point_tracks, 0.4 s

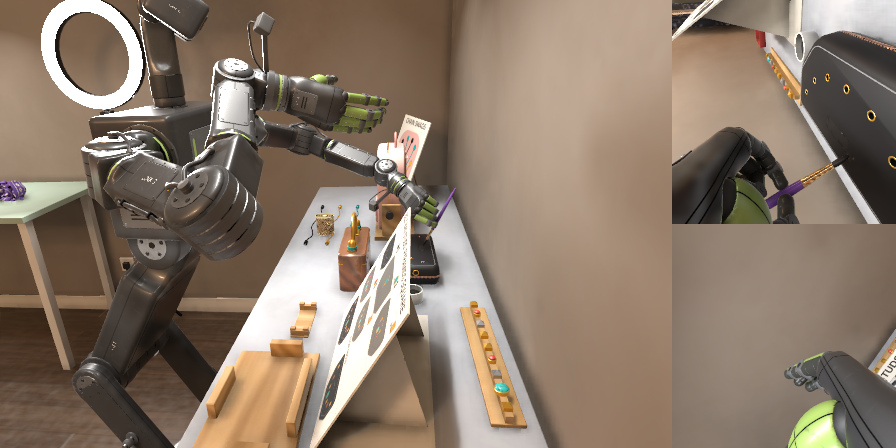R 37 -238 825, 63 -29 72, 73 53 -43, 96, tips 15 -12 123, 21 106 124, 4 106 125, -13 107 122, -28 104 102. L 286 1 1268, 83 55 6, 15 -33 93, 0, tips 18 -35 107, 19 -54 108, 7 -45 63, -10 -43 56, -22 -42 51. Base. Camera 577, -5 -94 -35
0: (311.2, 97.1, 0.738)
1: (332.1, 78.7, 0.850)
2: (380.4, 104.6, 0.800)
3: (0.015, -0.012, 0.123)
4: (0.021, 0.106, 0.124)
5: (0.004, 0.106, 0.125)
6: (-0.013, 0.107, 0.122)
7: (-0.028, 0.104, 0.102)
10: (402.1, 199.4, 1.261)
11: (437.6, 222.0, 1.277)
12: (438.0, 224.4, 1.259)
13: (0.018, -0.035, 0.107)
14: (0.019, -0.054, 0.108)
15: (0.007, -0.045, 0.063)
16: (-0.010, -0.043, 0.056)
17: (-0.022, -0.042, 0.051)
base: (0.000, 0.000, 0.000)

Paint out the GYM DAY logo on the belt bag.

0: (311.2, 97.5, 0.737)
1: (332.1, 78.9, 0.849)
2: (380.5, 104.9, 0.799)
10: (402.2, 201.5, 1.247)
11: (438.0, 224.3, 1.263)
12: (438.5, 226.7, 1.244)
13: (0.018, -0.040, 0.105)
14: (0.020, -0.047, 0.103)
16: (-0.011, -0.042, 0.057)
